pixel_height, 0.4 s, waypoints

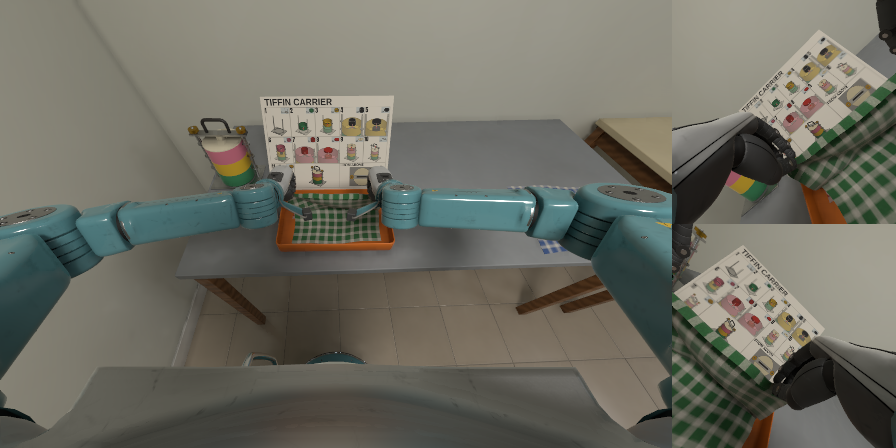R 100 457 421, 0 94 34, 0 -34 94, 0, tips 16 43 122, 21 57 125, 5 57 124. L -126 453 419, 0 94 34, 0 34 -94, 0, tips 18 -44 122, 23 -58 125, 5 -50 122. Base. Head 0 55. Camera 610, 0 82 57, 100 0 0

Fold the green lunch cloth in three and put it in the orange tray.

R371204135500500500500t503524488i498483493m500493497 L289204141500500500500t500477488i497520491m500504498 B500500500 E500500
